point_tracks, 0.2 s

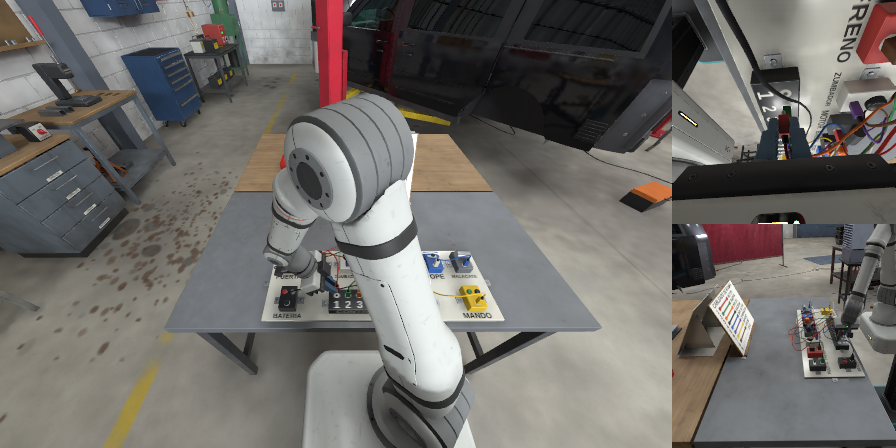R -9 188 672, 54 58 60, 0 -72 70, 13. Base. Head 0 46. Camera 1561, 0 -70 -72
0: (307.4, 267.2, 0.600)
1: (332.1, 290.8, 0.661)
2: (332.2, 280.9, 0.683)
base: (0.000, 0.000, 0.000)
head: (-0.001, 0.801)

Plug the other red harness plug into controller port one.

0: (307.3, 273.4, 0.590)
1: (332.4, 294.7, 0.655)
2: (332.4, 288.4, 0.669)
